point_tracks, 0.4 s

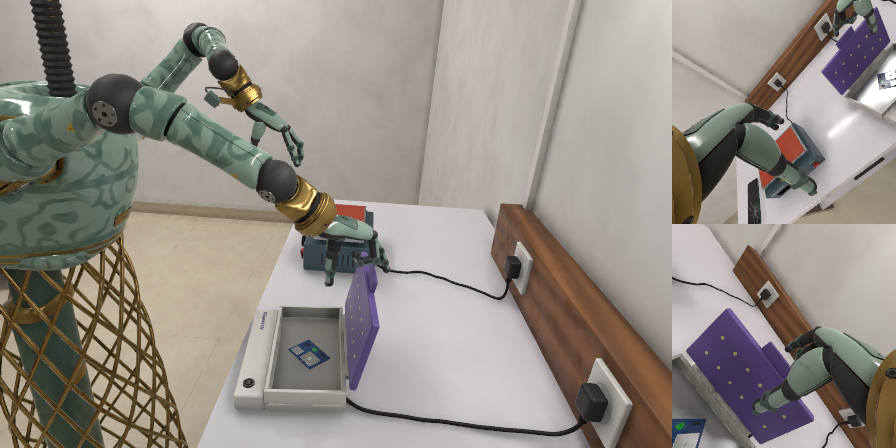R 34 76 678, 13 89 43, 97 -21 15, 55, tips 13 -7 104, 13 85 105, 5 36 62. L -127 -130 896, -4 91 40, -100 -7 6, 81, tips 13 10 103, 18 -89 104, 3 -89 105. Camera 523, 4 -91 -40
0: (348.6, 200.9, 0.626)
1: (333.8, 277.6, 0.673)
2: (380.4, 266.8, 0.684)
3: (0.013, -0.007, 0.104)
4: (0.013, 0.085, 0.105)
5: (0.005, 0.036, 0.062)
10: (271.6, 98.4, 0.847)
11: (248.0, 157.5, 0.899)
12: (296.9, 160.7, 0.893)
13: (0.013, 0.010, 0.103)
14: (0.018, -0.089, 0.104)
15: (0.003, -0.089, 0.105)

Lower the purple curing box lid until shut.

0: (350.6, 202.7, 0.626)
1: (335.6, 279.2, 0.673)
2: (381.9, 268.5, 0.684)
4: (0.013, 0.086, 0.105)
5: (0.005, 0.037, 0.061)
10: (272.3, 98.8, 0.848)
11: (248.7, 157.8, 0.899)
12: (297.5, 161.1, 0.893)
